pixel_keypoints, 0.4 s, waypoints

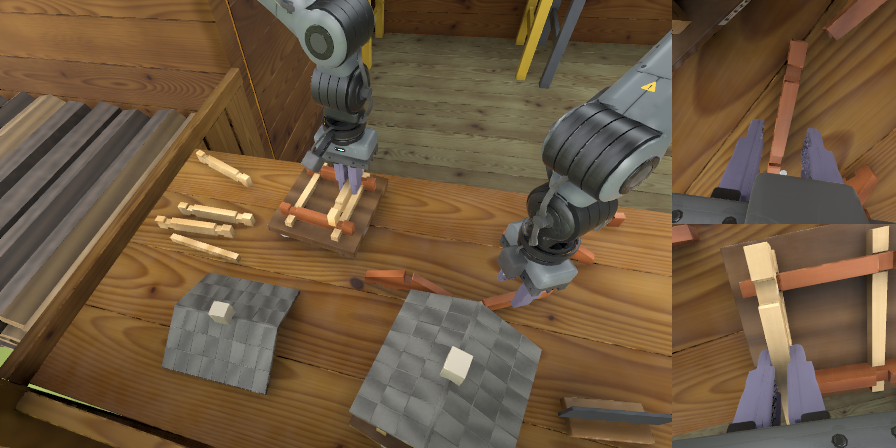R 26 -76 692, 9 59 80, -91 -27 31, 13. L 287 101 588, 9 59 80, -21 -78 59, 36. Camera 621, -9 -59 -80

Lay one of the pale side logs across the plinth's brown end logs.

R509373516518447517509444511 L703532500668570500685616499
